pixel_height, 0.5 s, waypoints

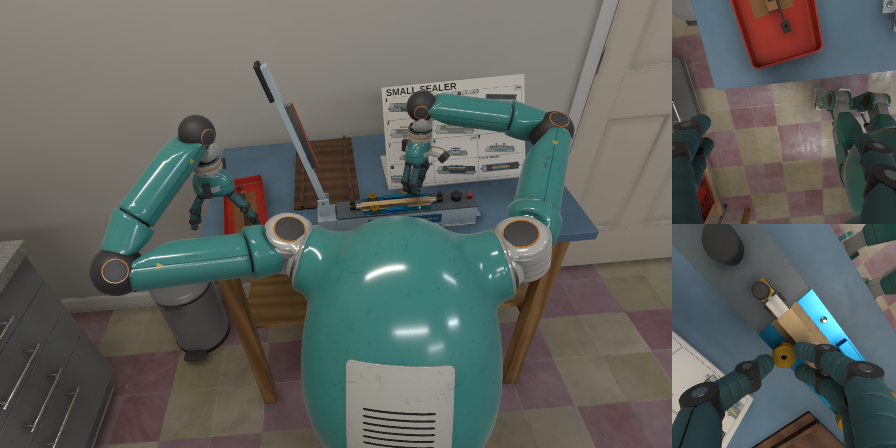R 163 728 963, -1 100 -1, -57 -2 -82, 18, tips 0 -18 145, 12 17 147, -12 17 147. L -308 652 771, 0 100 0, 99 0 -11, 126, tips 0 75 145, 12 -74 147, -12 -74 147. Base. Camera 826, -5 66 75, 100 8 0

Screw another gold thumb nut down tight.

R415185098502363502501t500500500i500499500m500500500 L225221173 B500500500
